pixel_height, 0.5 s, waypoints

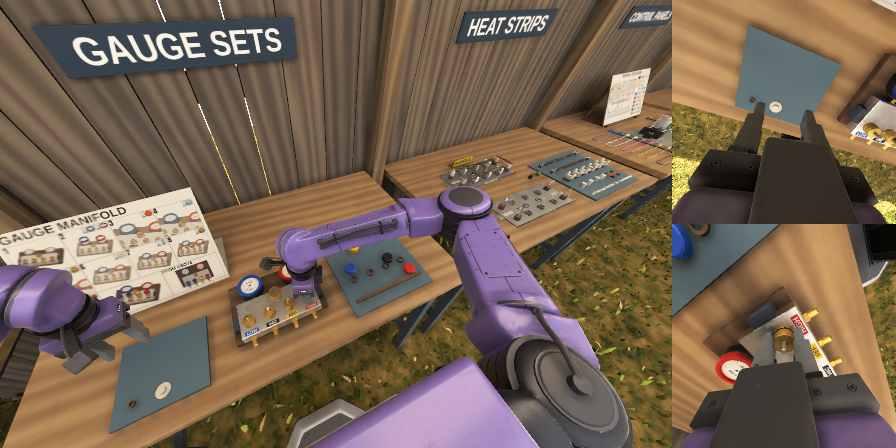R -78 577 291, 0 100 0, 6 0 -100, 27. L -430 501 144, 0 100 0, 82 0 57, 50. Base. Camera 644, 0 72 70, 100 0 0

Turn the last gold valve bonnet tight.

R307293066500581500473 L126342143 B500500500
